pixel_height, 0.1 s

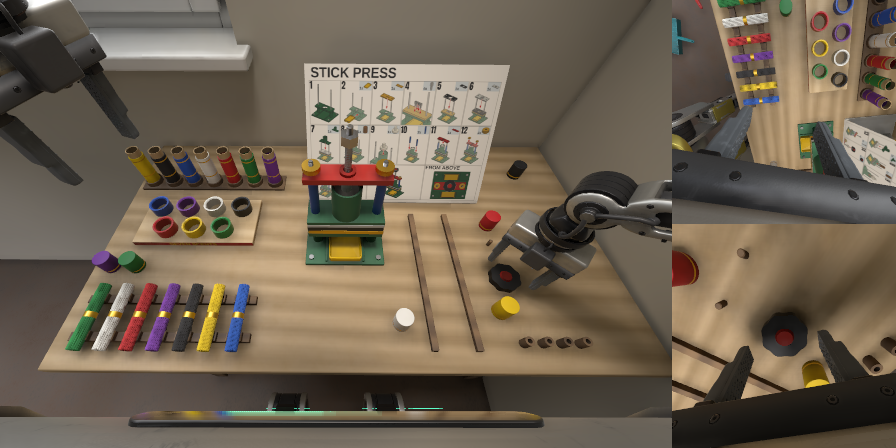R 349 487 234, 0 100 0, 70 0 -71, 74. L -260 196 238, 0 100 0, 34 0 94, 70. Base. Head 0 55. Camera 535, 0 82 57, 100 0 0

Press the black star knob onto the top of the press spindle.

R509273028500500500500 L096147339 B500500500
